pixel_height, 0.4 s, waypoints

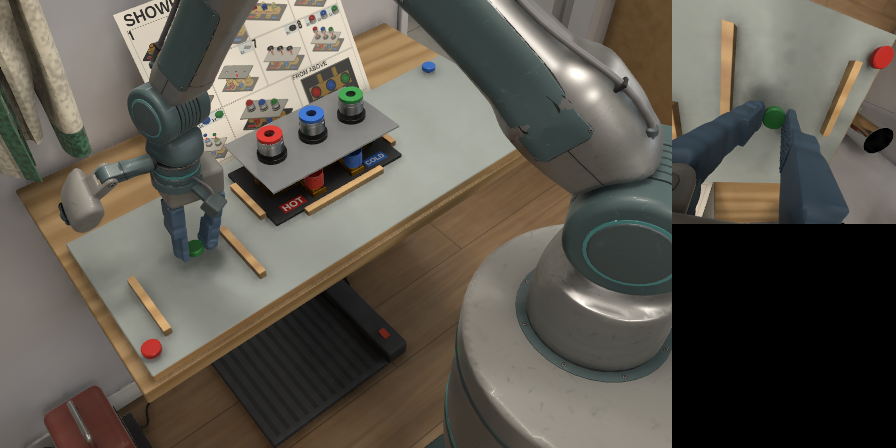R -252 710 622, -12 99 -7, -82 -14 -56, 25. Camera 773, -3 73 68, 100 4 0

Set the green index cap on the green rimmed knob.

R209187137500532500490
